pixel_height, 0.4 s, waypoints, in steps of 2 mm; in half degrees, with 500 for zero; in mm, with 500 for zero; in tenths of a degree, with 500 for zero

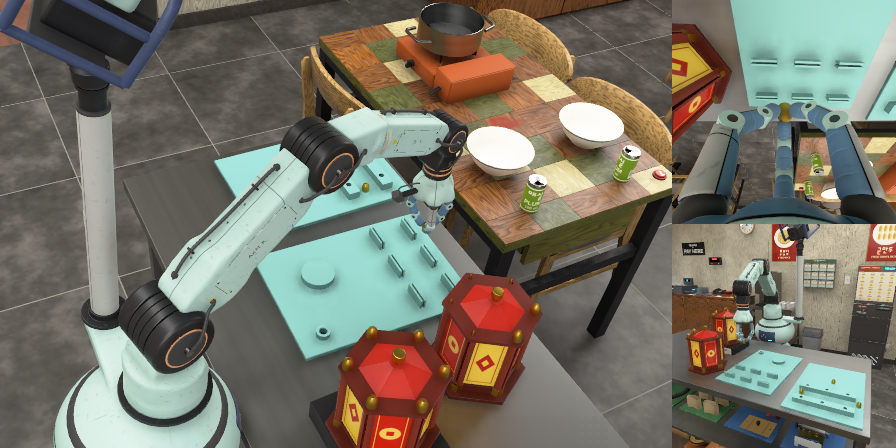R 294 1160 1233, 4 100 2, 5 -2 100, 13, tips 0 -13 146, 13 8 147, -12 7 146. Base. Camera 2186, 5 69 72, 100 -8 0

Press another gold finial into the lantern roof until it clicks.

R482244531501484498487t500510495i487492493m511495494 B500500500
